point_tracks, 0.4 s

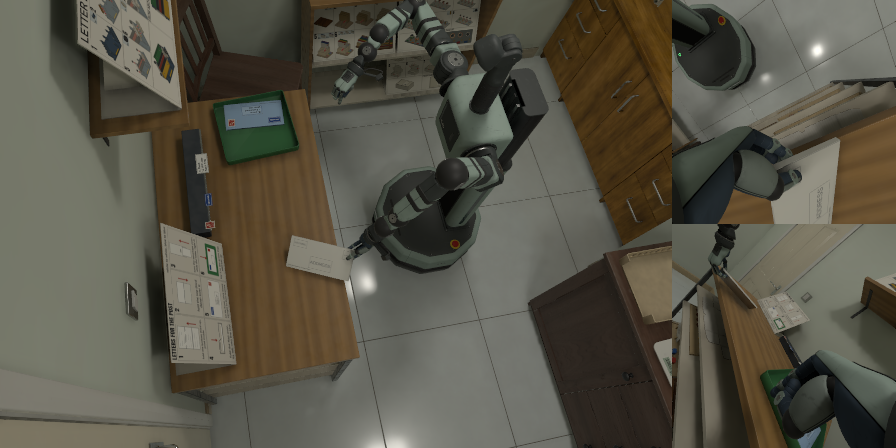R 13 -455 1945, -30 59 75, -58 51 -63, 0, tips 18 37 67, 14 40 105, 5 36 62, -8 33 55. L 46 114 1800, -80 56 22, -25 3 -97, 3, tips 13 -31 103, 20 -47 106, 4 -45 104, -11 -41 102. Base. Camera 2589, 7 -37 -93
0: (348.8, 74.5, 1.855)
1: (340.2, 99.5, 1.951)
2: (337.0, 101.4, 1.939)
3: (0.018, 0.037, 0.067)
4: (0.014, 0.040, 0.105)
5: (0.005, 0.036, 0.062)
6: (-0.008, 0.033, 0.055)
10: (377.1, 237.0, 1.774)
11: (347.7, 256.5, 1.789)
12: (349.2, 255.9, 1.812)
13: (0.013, -0.031, 0.103)
14: (0.020, -0.047, 0.106)
15: (0.004, -0.045, 0.104)
16: (-0.011, -0.041, 0.102)
base: (0.000, 0.000, 0.000)

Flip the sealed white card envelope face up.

0: (348.9, 74.5, 1.854)
1: (340.2, 99.5, 1.951)
2: (337.1, 101.4, 1.938)
3: (0.018, 0.037, 0.068)
4: (0.014, 0.040, 0.104)
5: (0.005, 0.037, 0.063)
6: (-0.008, 0.033, 0.056)
10: (375.9, 241.8, 1.828)
11: (347.2, 260.7, 1.836)
12: (348.5, 260.9, 1.855)
13: (0.013, -0.051, 0.095)
14: (0.016, -0.029, 0.097)
15: (0.004, -0.043, 0.103)
16: (-0.010, -0.036, 0.099)
